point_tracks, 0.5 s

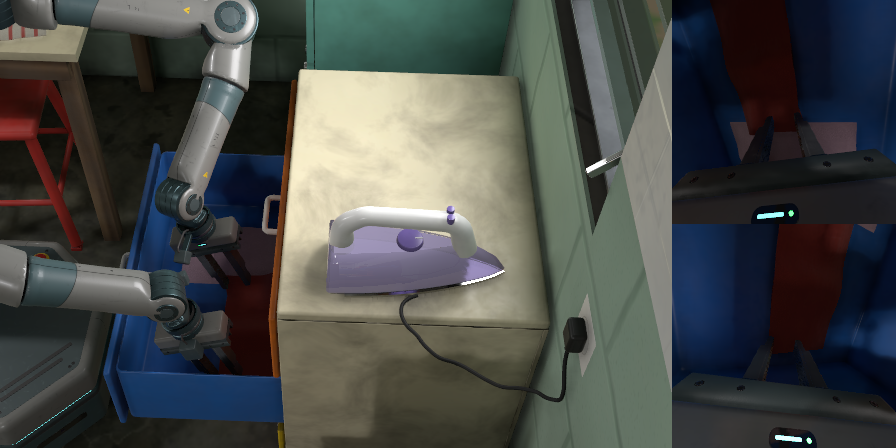R -208 279 1748, 31 61 73, 95 -17 -26, 38. L -204 112 1882, 31 61 73, -95 17 27, 38. Camera 2200, 1 -63 -78
0: (197.6, 338.1, 1.661)
1: (210.2, 373.6, 1.755)
2: (238.5, 369.6, 1.740)
10: (209.8, 243.4, 1.794)
11: (221.0, 280.6, 1.889)
12: (247.3, 276.2, 1.874)

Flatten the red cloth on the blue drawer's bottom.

0: (179.0, 302.9, 1.576)
1: (190.8, 342.3, 1.672)
2: (225.5, 337.0, 1.654)
10: (193.3, 207.1, 1.711)
11: (203.5, 248.4, 1.807)
12: (235.6, 242.7, 1.790)
